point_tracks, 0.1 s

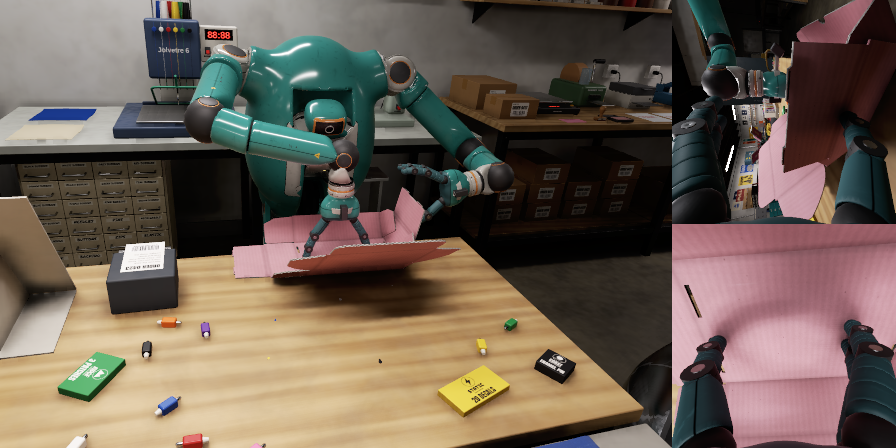R 4 65 1150, -5 91 42, 98 -5 21, 126, tips 0 -75 145, 12 73 147, -12 74 147. L 169 -61 1138, -96 22 -15, 13 88 46, 126, tips 0 73 146, 12 -74 147, -12 -74 147. Base. Camera 564, 5 -90 -43
0: (339.3, 203.8, 1.100)
1: (306.4, 252.3, 1.134)
2: (366.4, 248.6, 1.165)
3: (0.000, -0.075, 0.145)
4: (0.012, 0.073, 0.147)
5: (-0.012, 0.074, 0.147)
10: (454.1, 186.1, 1.156)
11: (408.8, 224.2, 1.171)
12: (404.9, 168.0, 1.104)
13: (0.000, 0.073, 0.146)
14: (0.012, -0.074, 0.147)
15: (-0.012, -0.074, 0.147)
base: (0.000, 0.000, 0.000)

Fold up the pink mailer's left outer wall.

0: (338.6, 208.6, 1.105)
1: (307.6, 256.5, 1.141)
2: (363.5, 253.0, 1.171)
3: (0.000, -0.062, 0.149)
4: (0.012, 0.066, 0.150)
5: (-0.012, 0.070, 0.148)
10: (444.9, 189.5, 1.153)
11: (399.4, 227.5, 1.168)
12: (395.3, 171.3, 1.101)
13: (0.000, 0.073, 0.147)
